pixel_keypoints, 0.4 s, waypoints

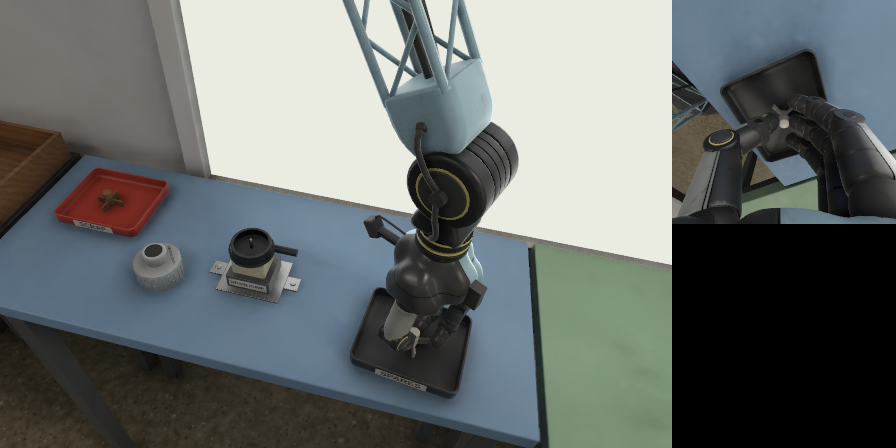R 108 144 656, -5 70 72, 71 -48 51, 11, tips 0 -18 175, 30 13 177, 0 16 178, -30 14 177. Camera 605, 5 -70 -72

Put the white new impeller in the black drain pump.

R596562481574652488583638479t500503499i500497500m500495499r500498500
